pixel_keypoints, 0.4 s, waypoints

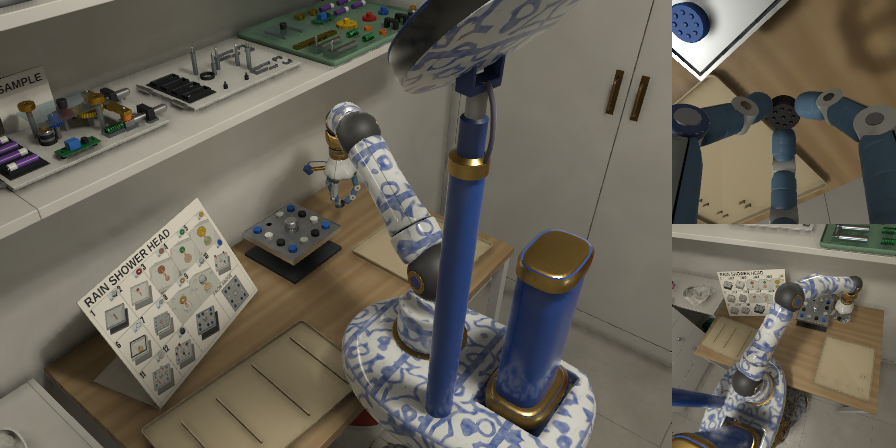R 13 -69 1779, 2 80 59, 33 -57 76, 20, tips 0 -18 146, 15 9 146, -16 9 146. Base. Camera 1118, -2 -81 -59

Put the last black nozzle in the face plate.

R451408473452466477455459471t500505498i494496497m506496497 B500500500
